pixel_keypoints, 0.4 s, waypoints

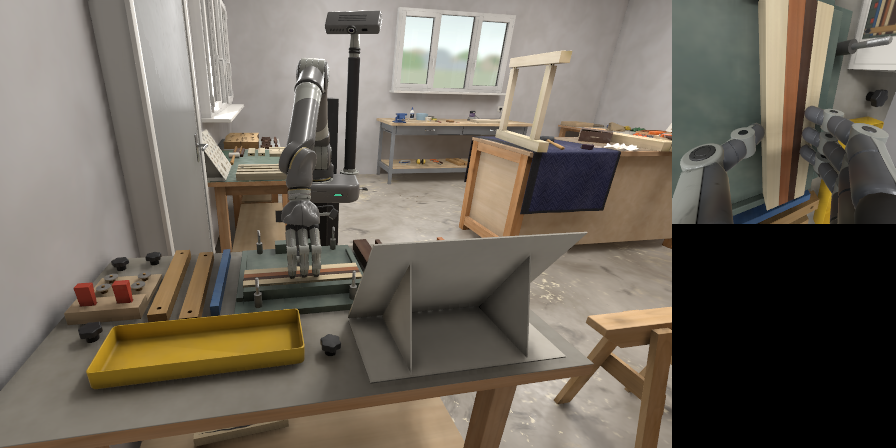R -88 113 919, 5 100 0, 18 -1 -98, 50, tips 0 -38 176, 30 35 178, 0 35 178, -30 35 178. Base. Camera 1353, 3 -93 -37

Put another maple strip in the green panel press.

R464489498465555493467559502t500502500i500498500m500500500r500500500 B500500500
